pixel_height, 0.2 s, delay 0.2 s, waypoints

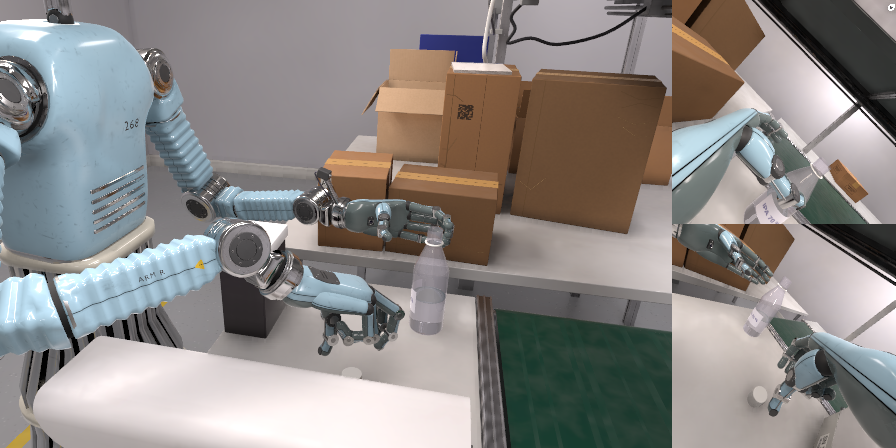R 30 453 611, 0 100 0, 95 0 30, 63, tips 16 49 128, 26 129 127, 6 129 127, -9 63 72, -20 60 63. L 157 382 852, 24 8 -97, -97 2 -24, 104, tips 16 -29 126, 25 -149 127, 6 -150 127, -11 -150 122, -28 -152 106. Camera 542, 1 40 92, 100 -2 0

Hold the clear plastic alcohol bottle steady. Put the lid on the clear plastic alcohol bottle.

R351344078500498500499t500501500i500499500m500500500r500500500l500500499 L417238149492498500499t500501500m500499500r500499500l500499500
